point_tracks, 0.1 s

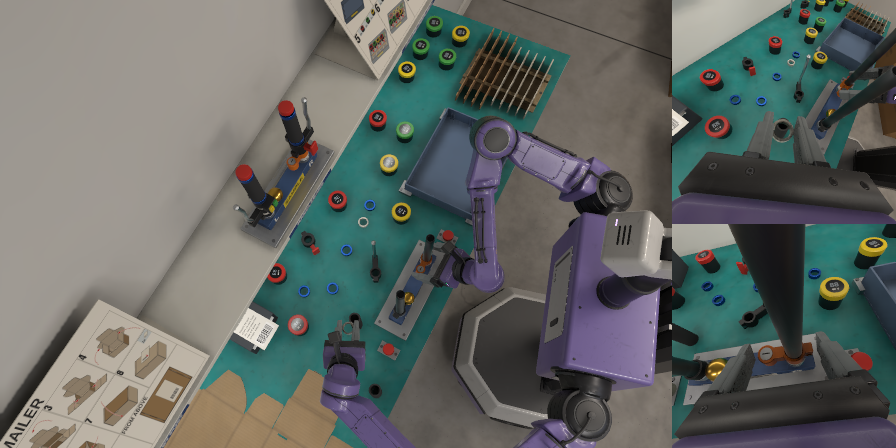R 246 102 1504, -59 -11 80, 49 -84 25, 86. L 30 255 1351, 10 -50 86, 99 2 -11, 30. Base. Camera 1556, -10 -34 -94
0: (458.4, 268.1, 1.409)
1: (415.9, 276.8, 1.491)
2: (433.3, 243.9, 1.517)
10: (342.7, 361.5, 1.248)
11: (357.1, 326.8, 1.349)
12: (336.9, 326.1, 1.354)
base: (0.000, 0.000, 0.000)

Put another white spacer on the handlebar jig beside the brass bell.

0: (465.1, 269.1, 1.388)
1: (421.6, 277.9, 1.471)
2: (439.2, 244.5, 1.497)
10: (348.8, 349.1, 1.205)
11: (363.5, 315.4, 1.304)
12: (355.3, 313.8, 1.307)
